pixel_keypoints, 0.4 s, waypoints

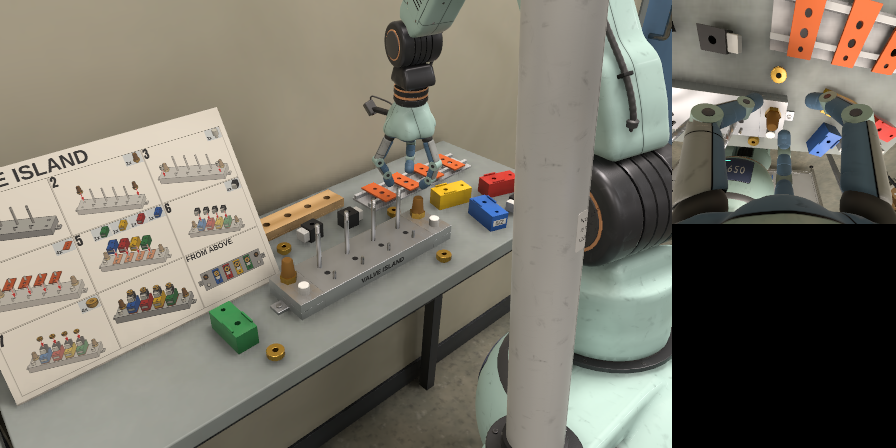R 135 -91 1047, 4 82 57, 95 -21 24, 55, tips 0 -35 147, 31 18 147, -30 18 147. Base. Camera 586, -3 -84 -54

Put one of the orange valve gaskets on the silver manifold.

R561332527552432505566404544t500500500i500500500m500500500 B500500500
